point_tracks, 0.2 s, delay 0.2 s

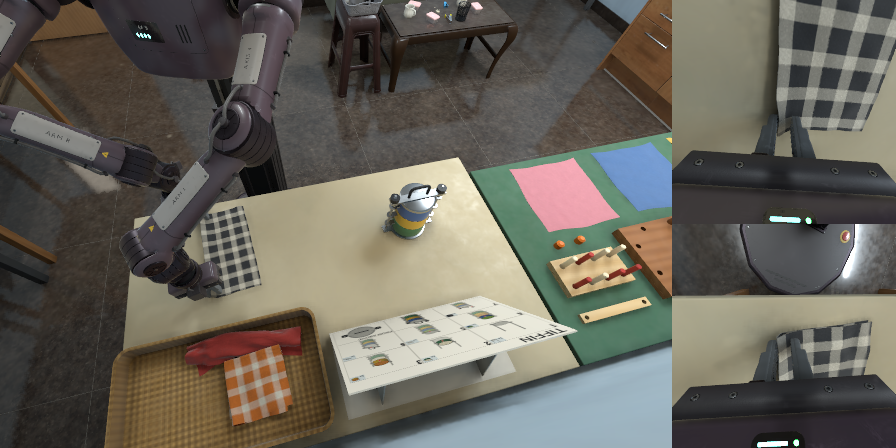R -407 -20 964, 11 47 88, 94 -34 7, 16. L -327 179 847, 12 47 88, 94 -34 6, 16. Base. Camera 844, 1 -51 -86
0: (179.6, 194.6, 0.858)
1: (194.9, 218.3, 0.962)
2: (206.5, 214.3, 0.965)
10: (188.8, 275.8, 0.741)
11: (218.8, 287.8, 0.848)
12: (205.6, 292.7, 0.846)
base: (0.000, 0.000, 0.000)

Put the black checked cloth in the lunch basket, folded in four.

0: (171.8, 196.6, 0.854)
1: (188.1, 220.3, 0.958)
2: (199.7, 216.2, 0.960)
10: (179.4, 279.0, 0.738)
11: (210.7, 290.7, 0.844)
12: (197.5, 295.6, 0.842)
